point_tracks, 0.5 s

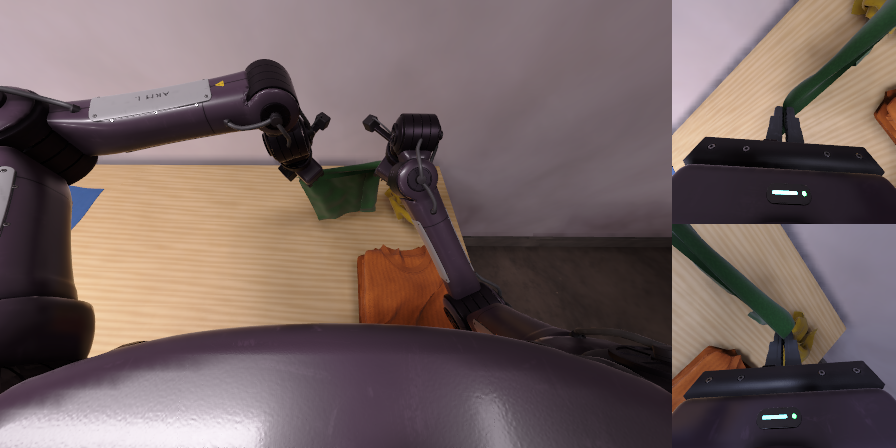R 136 -140 597, 0 7 100, 58 -81 6, 3. L -82 -133 591, 0 6 100, 71 71 -5, 4. Base. Head 0 58. Camera 1504, 0 -53 -85
0: (399.2, 153.3, 0.477)
1: (383.7, 173.8, 0.596)
2: (388.5, 166.9, 0.597)
10: (295.8, 156.3, 0.471)
11: (307.2, 175.9, 0.591)
12: (300.8, 169.5, 0.592)
base: (0.000, 0.000, 0.000)
head: (0.000, 1.014)

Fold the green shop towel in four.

0: (401.1, 148.3, 0.467)
1: (385.3, 169.9, 0.586)
2: (389.9, 163.3, 0.588)
10: (294.8, 151.7, 0.462)
11: (306.5, 172.8, 0.581)
12: (299.5, 165.9, 0.582)
